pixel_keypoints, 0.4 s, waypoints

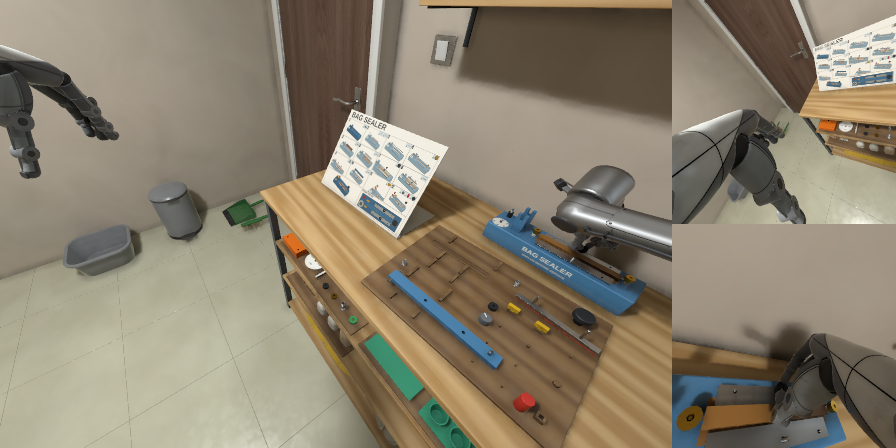R 650 63 690, 2 75 66, 99 -8 6, 5, tips 17 35 121, 19 64 124, 7 47 73, -11 45 65. L -374 -109 375, 0 77 64, -6 64 -76, 104, tips 9 10 133, 25 -112 135, 6 -113 135, -11 -113 131. Base. Camera 573, 0 -76 -65

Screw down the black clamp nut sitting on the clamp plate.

R772481508740534509747537497t499503499i501495498m500500500r500500500 L172235501199416501270361501 B500500500
